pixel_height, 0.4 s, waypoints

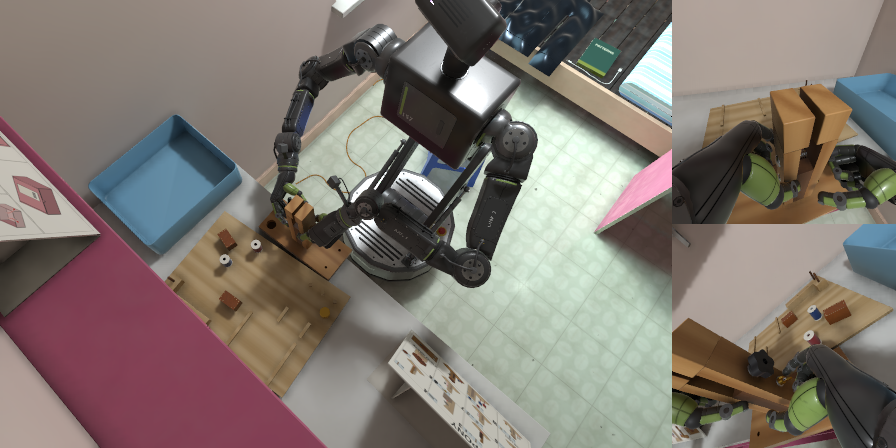R -107 1155 470, 58 26 -77, -81 25 -53, 36, tips 15 11 124, 15 81 125, 7 43 74, -10 40 66, -22 39 59. L -72 1122 421, -46 82 35, 61 0 79, 27, tips 16 -19 124, 17 -77 125, 7 -45 63, -10 -43 56, -22 -42 51. Base. Camera 1261, 1 93 36, 100 -1 0

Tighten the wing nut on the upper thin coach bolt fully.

R297214104499500500499t500500500i500500500m500501499r500499500l500500500 L306229131501499500485t502462487i503540486m500500500r500500500l500500500 B500500500
